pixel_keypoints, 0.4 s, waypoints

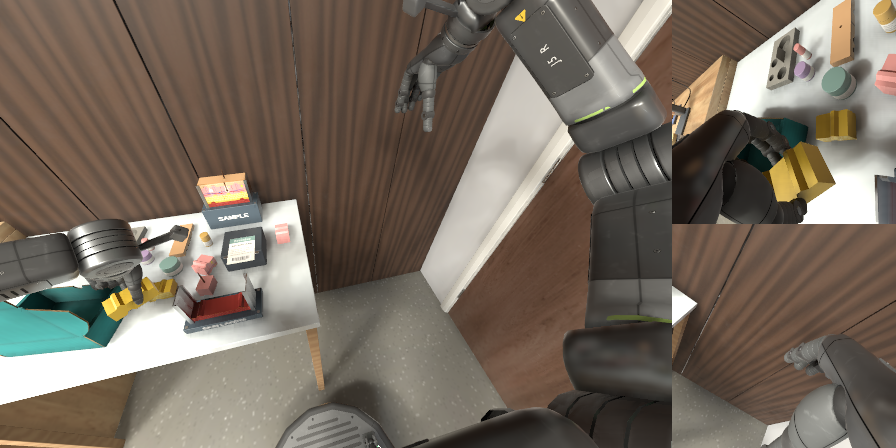R 161 -227 467, 0 73 68, -24 -66 71, 96, tips 15 -12 123, 21 106 124, 4 106 125, -13 107 122, -28 104 102. L -450 150 499, -17 84 51, 77 44 -46, 39, tips 15 -19 124, 24 -73 126, 7 -73 125, -10 -43 56, -22 -42 51. Base. Camera 1436, 0 -73 -68

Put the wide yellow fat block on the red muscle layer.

R592227500 L284529433298598464308573474t502477494i499512497m499511497r500500500l501500501 B500500500
